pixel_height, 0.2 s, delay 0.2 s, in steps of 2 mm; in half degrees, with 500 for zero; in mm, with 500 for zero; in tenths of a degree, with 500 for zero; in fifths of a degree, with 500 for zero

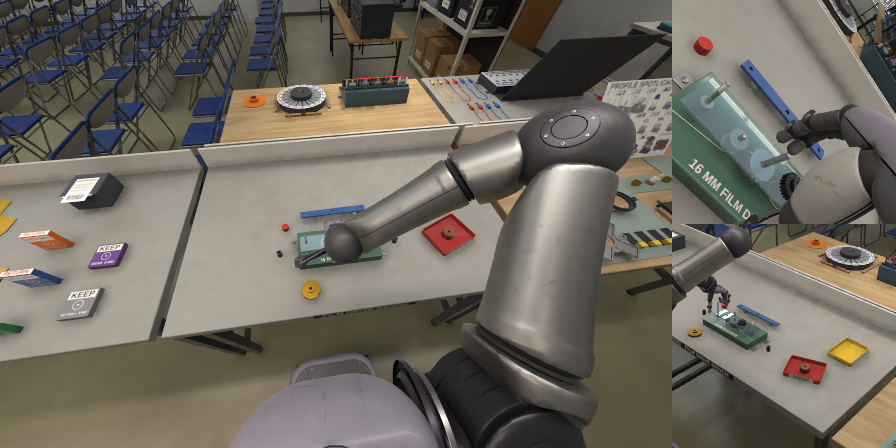R -10 515 291, 1 100 0, -14 0 99, 68, tips 13 -1 105, 20 79 105, 5 80 105, -8 33 55. Base. Head -8 55. Camera 1451, 0 82 57, 100 0 0

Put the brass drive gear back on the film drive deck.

R310276443500500501499t500500500i500500500m500500500r500500500 E500499
